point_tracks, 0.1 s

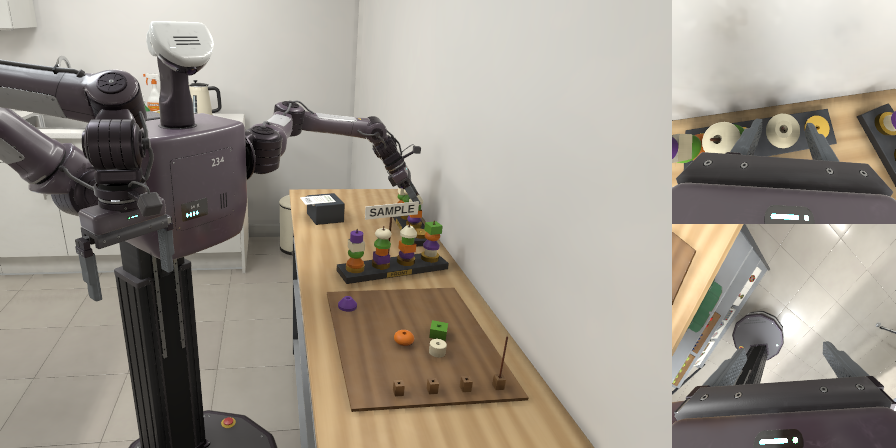R -313 81 776, -4 92 39, -62 28 -73, 110. L 275 -90 1728, 54 80 26, -12 38 -92, 62. Base. Camera 702, 3 -92 -38
0: (122.0, 202.9, 0.729)
1: (168.4, 261.5, 0.823)
2: (90.8, 291.8, 0.728)
10: (397.2, 168.1, 1.697)
11: (415.3, 201.0, 1.690)
12: (414.6, 193.1, 1.765)
base: (0.000, 0.000, 0.000)

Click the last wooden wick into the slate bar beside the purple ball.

0: (121.7, 202.9, 0.729)
1: (168.2, 261.5, 0.823)
2: (90.6, 291.8, 0.728)
10: (397.6, 163.9, 1.688)
11: (415.9, 196.9, 1.682)
12: (415.1, 189.2, 1.757)
